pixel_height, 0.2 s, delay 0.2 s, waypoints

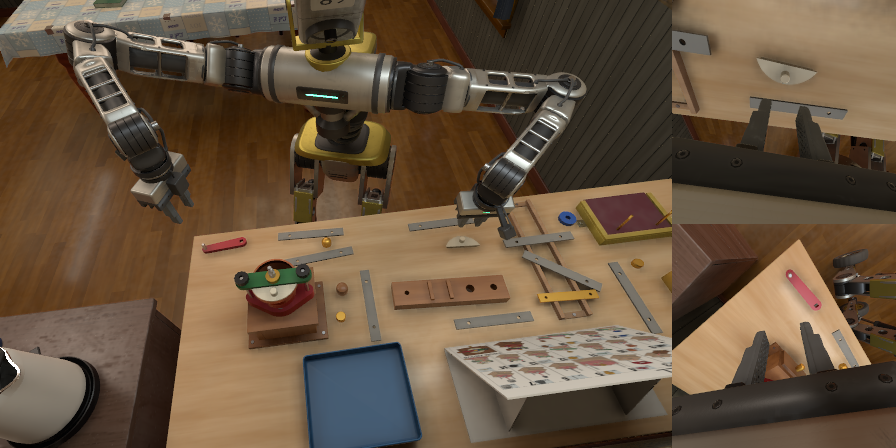R -360 604 471, 0 100 0, 30 0 96, 36. L 295 729 508, -1 98 21, -100 -1 -3, 29. Base. Camera 827, -4 82 57, 100 4 0

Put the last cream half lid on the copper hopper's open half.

R181209223500500500500 L467225079500500499500 B500500500
